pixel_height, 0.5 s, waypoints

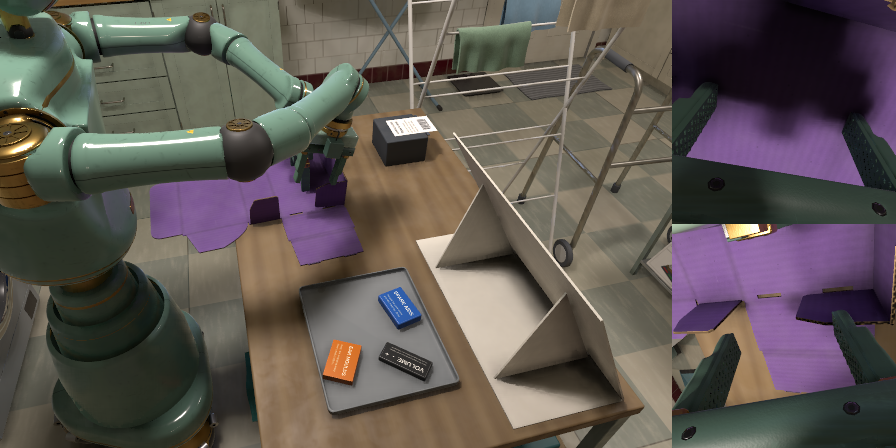R -45 628 832, -29 95 -9, 90 31 31, 74. L -92 711 958, 1 100 0, 30 0 -95, 100. Base. Camera 726, 0 68 74, 100 0 0

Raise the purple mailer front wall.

R315179089499500502501 L286150069505502487466 B500500500
